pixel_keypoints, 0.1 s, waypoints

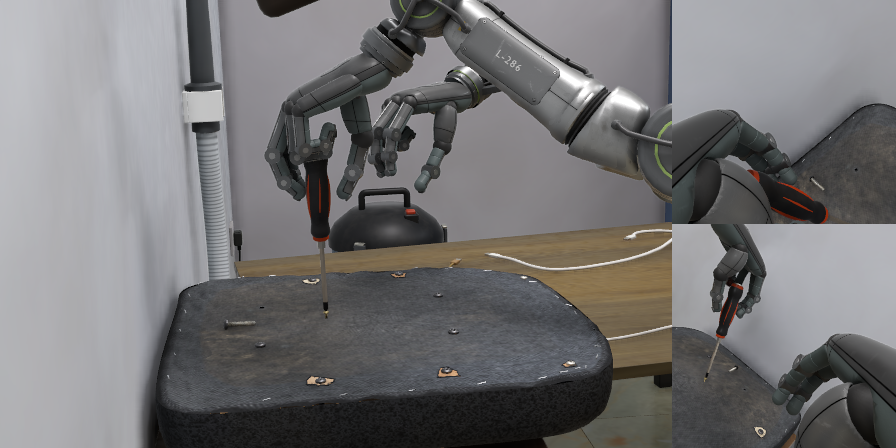R 97 -72 1563, -29 95 -15, -80 -32 -51, 44, tips 18 24 148, 28 86 149, 8 86 149, -12 48 79, -26 47 71. L -17 -46 1313, -4 98 21, 100 5 -6, 35, tips 17 -29 148, 28 -81 149, 7 -82 149, -12 -47 76, -26 -47 68. Camera 672, -4 -97 -23

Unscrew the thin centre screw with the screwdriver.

R591306501585436501549411500t500500500m500501499r500500499l500500500 L483284501500441495457429513t500500500i500500500m500500500r500500502l501500501
